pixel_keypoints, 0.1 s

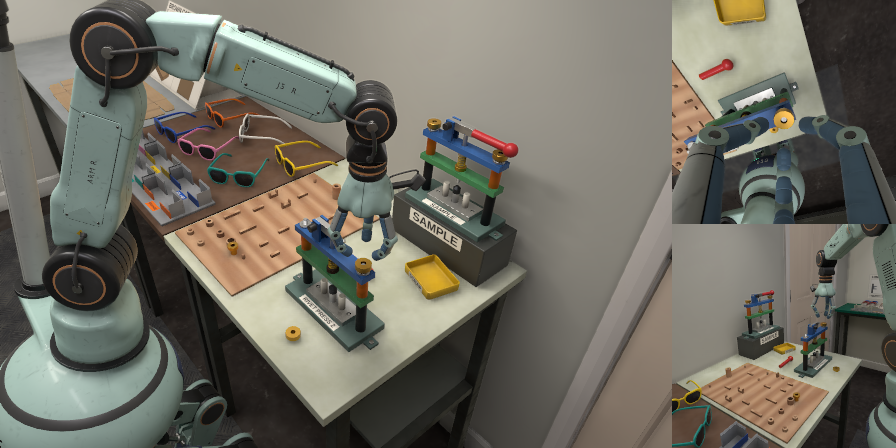R 48 37 904, -1 79 61, -21 60 -77, 40, tips 0 -28 147, 25 14 147, -25 14 147. Base. Camera 813, 0 -79 -61

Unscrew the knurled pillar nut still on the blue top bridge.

R529453508529522505524552509t500500500m500500500 B500500500
